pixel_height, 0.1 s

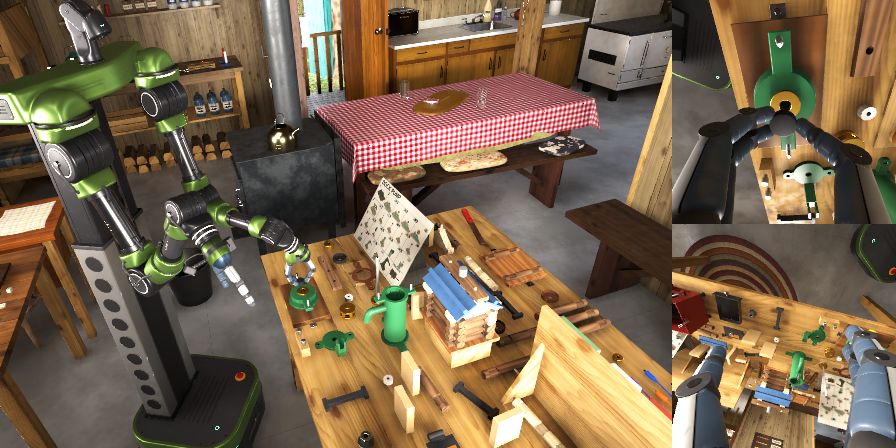R -291 744 893, 29 96 -5, -55 21 81, 126, tips 0 -75 146, 12 74 147, -12 74 147. L -198 1073 1326, 0 100 0, 99 0 14, 21, tips 0 20 145, 12 -18 147, -12 -17 147. Base. Camera 1190, -4 54 84, 100 7 0

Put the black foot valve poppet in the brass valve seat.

R238289447t500500500i500500500m500500500 L301281107500500500485t500492497i500507498m500508497 B500500500
